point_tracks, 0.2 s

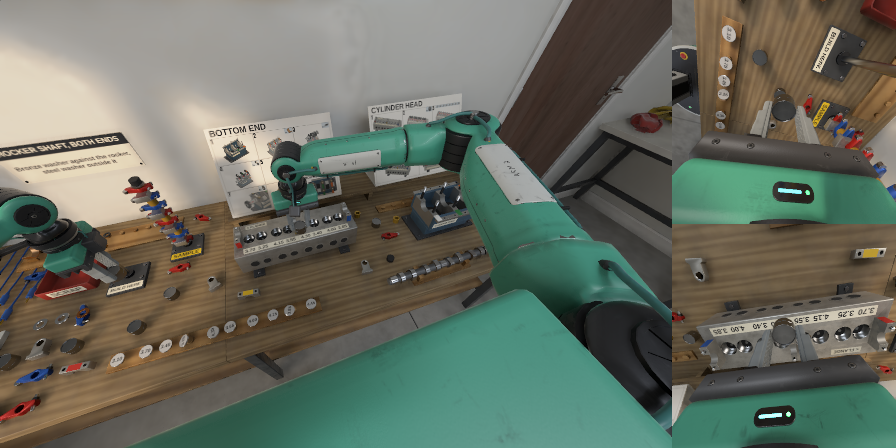R -107 -1 656, -1 65 76, -94 26 -23, 34. L -549 113 544, 0 65 76, -45 -68 58, 34. Base. Camera 1478, 0 -65 -76
0: (293.1, 191.5, 0.565)
1: (307.5, 220.3, 0.662)
2: (289.4, 225.1, 0.650)
10: (63.2, 240.2, 0.453)
11: (110.3, 260.8, 0.560)
12: (107.3, 278.6, 0.528)
base: (0.000, 0.000, 0.000)

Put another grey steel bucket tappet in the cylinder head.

0: (292.8, 191.4, 0.566)
1: (305.3, 220.8, 0.661)
2: (291.5, 224.4, 0.652)
10: (63.2, 240.0, 0.453)
11: (110.1, 262.5, 0.557)
12: (107.7, 276.3, 0.532)
base: (0.003, -0.021, 0.007)
